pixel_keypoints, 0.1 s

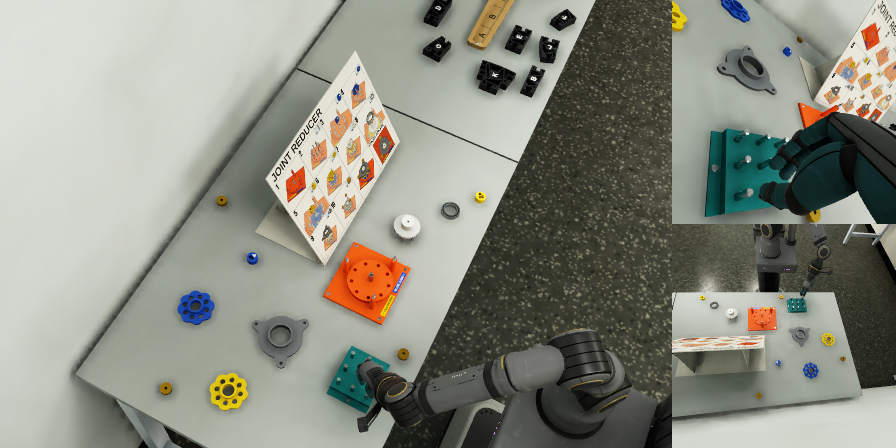R 65 336 1559, -4 50 86, -39 -81 45, 14, tips 13 26 105, 18 53 106, 3 52 105. Base. Camera 1598, 4 -50 -86

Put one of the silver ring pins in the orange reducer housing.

R534714504533756503526730505t500500500i500500500m500500500 B500500500
